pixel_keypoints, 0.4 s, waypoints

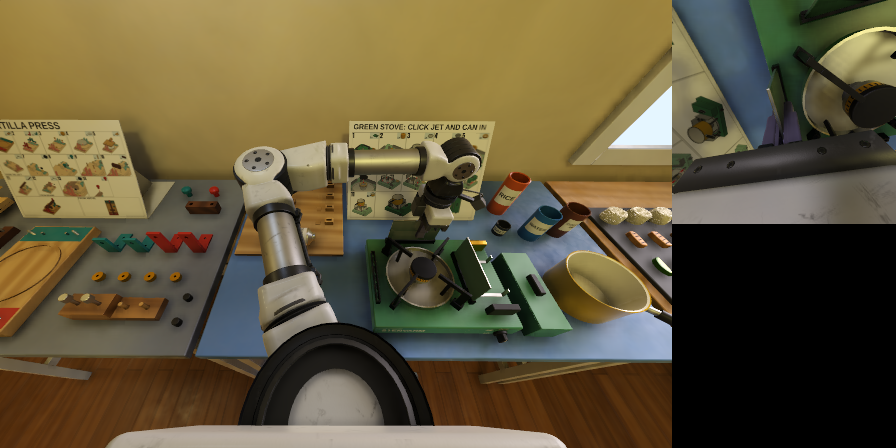R 224 21 598, -3 64 77, -1 77 -64, 2. Base. Head 0 50. Camera 569, 0 -64 -77

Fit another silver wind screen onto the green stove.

R595466512580511506581516515 B501500500
